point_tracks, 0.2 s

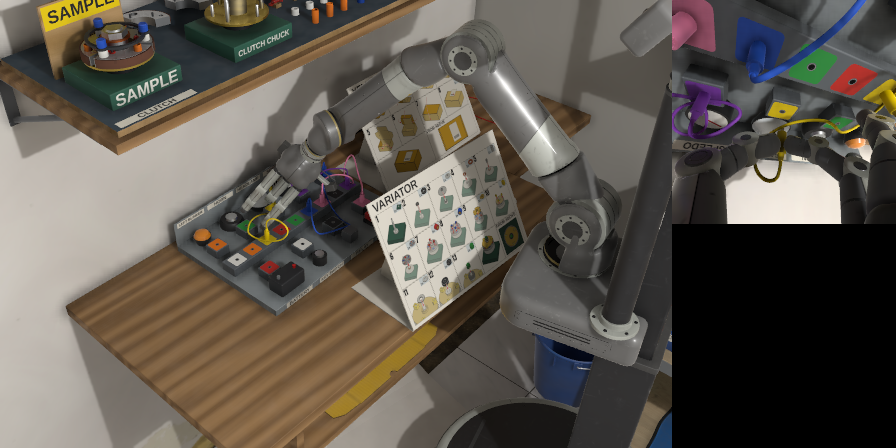R -154 -74 1961, -54 52 67, -39 55 -74, 3, tips 0 -16 160, 30 93 177, 0 10 162, -30 93 177. Base. Camera 2116, -1 -78 -63
0: (297.4, 165.8, 1.882)
1: (274.9, 190.7, 1.970)
2: (270.8, 195.5, 1.953)
3: (0.000, -0.016, 0.160)
4: (0.030, 0.093, 0.177)
5: (0.000, 0.010, 0.162)
6: (-0.030, 0.093, 0.177)
base: (0.000, 0.000, 0.000)

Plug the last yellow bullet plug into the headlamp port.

0: (296.4, 168.4, 1.880)
1: (275.1, 192.5, 1.971)
2: (271.0, 196.6, 1.957)
3: (0.000, -0.004, 0.153)
4: (0.030, 0.094, 0.177)
5: (0.000, -0.006, 0.152)
